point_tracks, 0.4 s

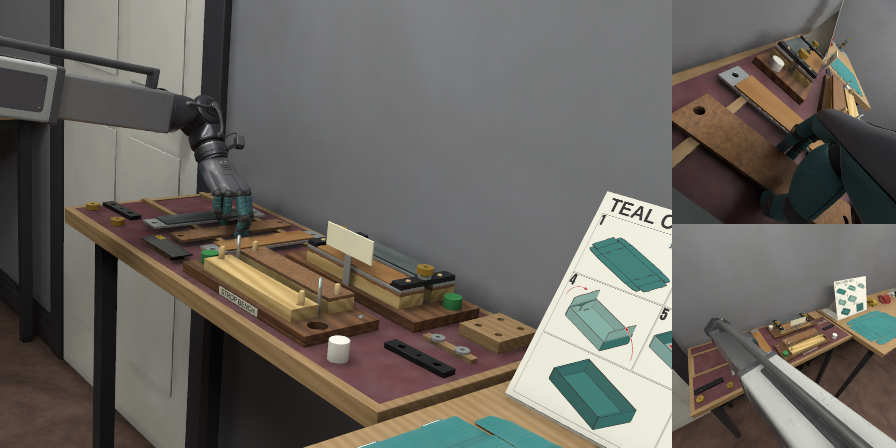R -199 8 1739, -6 97 25, 63 23 -74, 45, tips 15 16 122, 24 76 123, 7 76 123, -8 30 72, -16 31 64. Base. Camera 527, 9 -96 -28
0: (234.2, 166.1, 1.709)
1: (223.1, 223.0, 1.763)
2: (241.3, 231.0, 1.714)
3: (0.015, 0.016, 0.122)
4: (0.024, 0.076, 0.123)
5: (0.007, 0.076, 0.123)
6: (-0.008, 0.030, 0.072)
7: (-0.016, 0.031, 0.064)
base: (0.000, 0.000, 0.000)

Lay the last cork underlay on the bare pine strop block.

0: (234.3, 160.5, 1.705)
1: (225.2, 218.6, 1.754)
2: (239.3, 224.7, 1.717)
3: (0.016, 0.032, 0.119)
4: (0.023, 0.067, 0.122)
5: (0.006, 0.067, 0.121)
6: (-0.008, 0.028, 0.066)
7: (-0.016, 0.030, 0.058)
